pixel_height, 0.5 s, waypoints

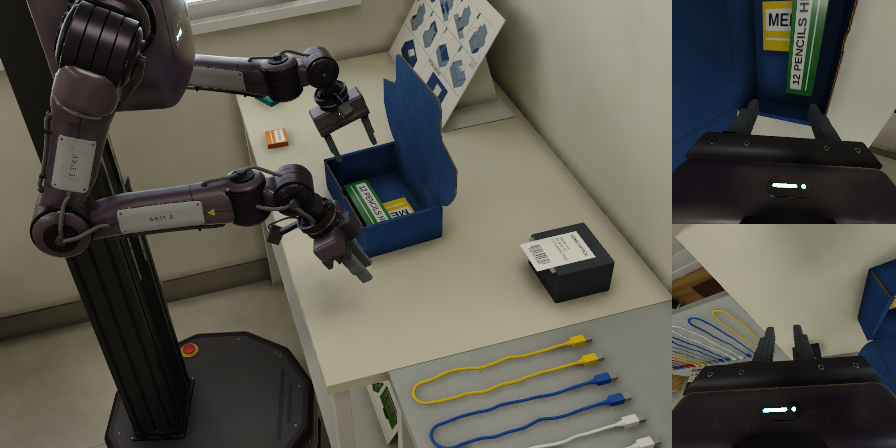R -27 964 1021, 50 87 0, 0 0 100, 26. L -36 979 1413, 28 96 3, -92 28 -29, 71. Base. Camera 1099, -5 64 76, 100 8 0

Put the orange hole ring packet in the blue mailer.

L326117120530502497500 B500500500
